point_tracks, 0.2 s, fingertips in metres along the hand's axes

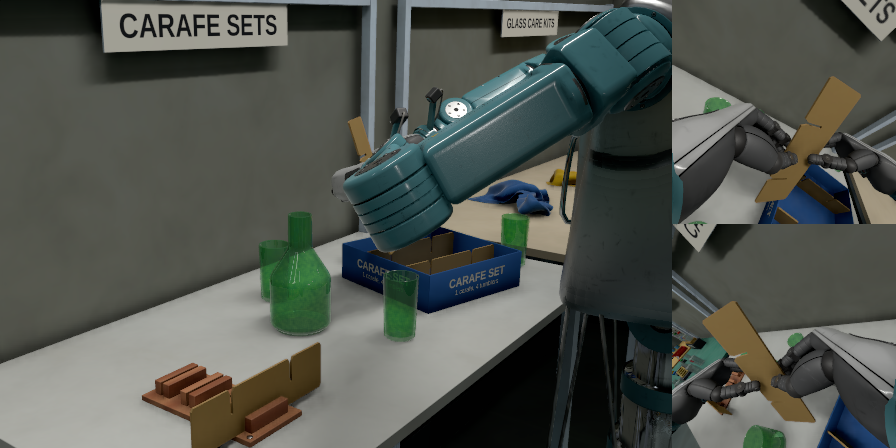R 74 -75 1361, -28 57 -77, -87 19 46, 0, tips 16 40 124, 22 51 125, 4 52 125. L 57 -62 1314, 36 10 93, 93 -17 -34, 1, tips 16 -38 124, 22 -54 125, 4 -53 125. Base. Camera 506, 1 -97 -26
0: (392.0, 146.5, 1.454)
1: (382.0, 179.2, 1.357)
2: (371.9, 181.7, 1.366)
3 thumb: (0.016, 0.040, 0.124)
4 index: (0.022, 0.051, 0.125)
5 middle: (0.004, 0.052, 0.125)
10: (344.3, 175.9, 1.203)
11: (374.4, 185.6, 1.311)
12: (362.9, 187.9, 1.318)
13 thumb: (0.016, -0.038, 0.124)
14 index: (0.022, -0.054, 0.125)
15 middle: (0.004, -0.053, 0.125)
base: (0.000, 0.000, 0.000)

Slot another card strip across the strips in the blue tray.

0: (392.0, 146.4, 1.454)
1: (382.1, 179.0, 1.357)
2: (372.0, 181.5, 1.366)
3 thumb: (0.019, 0.067, 0.110)
4 index: (0.019, 0.031, 0.115)
5 middle: (0.005, 0.042, 0.120)
10: (344.3, 175.9, 1.203)
11: (375.6, 185.4, 1.310)
12: (361.6, 188.2, 1.319)
13 thumb: (0.016, -0.036, 0.124)
14 index: (0.022, -0.057, 0.125)
15 middle: (0.004, -0.057, 0.125)
